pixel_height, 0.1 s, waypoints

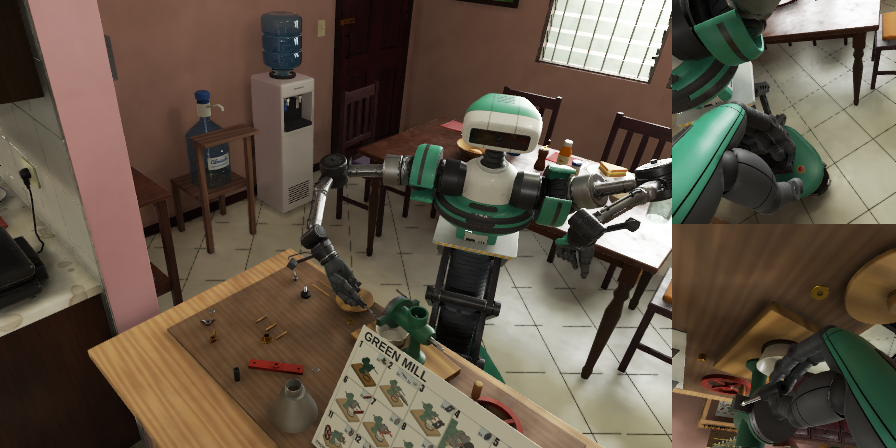R 91 884 1046, 62 3 -78, 19 96 19, 6, tips 15 36 125, 24 57 125, 6 58 126, -10 43 56, -22 42 51. L 670 731 1010, 29 96 -6, -13 -3 -99, 26, tips 15 -26 125, 24 -67 125, 6 -67 125, -10 -40 66, -21 -39 59. Base. Camera 1026, 2 52 85, 100 -4 0

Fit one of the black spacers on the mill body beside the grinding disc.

R360302142500500500494t501511497i499496499m500494498r500499500l501499501 L580268296499501501501t500499500i500500500m500500500r500500500l500500500 B500500501
